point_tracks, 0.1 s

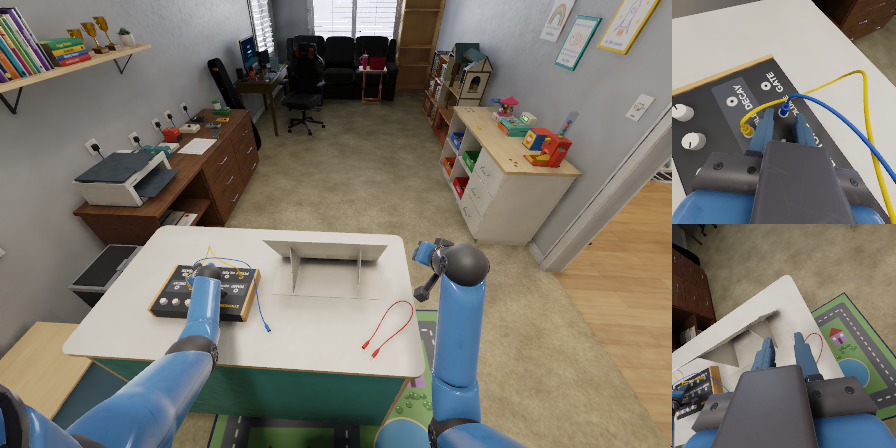R 232 84 685, 2 5 100, 92 39 -4, 30. L -517 192 984, -55 12 82, 69 -49 54, 30. Base. Camera 887, 0 -74 -67
0: (440.8, 258.8, 0.565)
1: (414.5, 251.0, 0.686)
2: (432.0, 258.5, 0.684)
10: (202.7, 275.0, 0.885)
11: (204.7, 269.9, 0.998)
12: (192.0, 277.6, 0.971)
base: (0.000, 0.000, 0.000)

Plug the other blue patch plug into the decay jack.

0: (441.2, 259.2, 0.564)
1: (414.8, 251.2, 0.685)
2: (432.3, 258.7, 0.683)
10: (204.1, 275.2, 0.848)
11: (206.6, 271.0, 0.960)
12: (193.5, 279.2, 0.934)
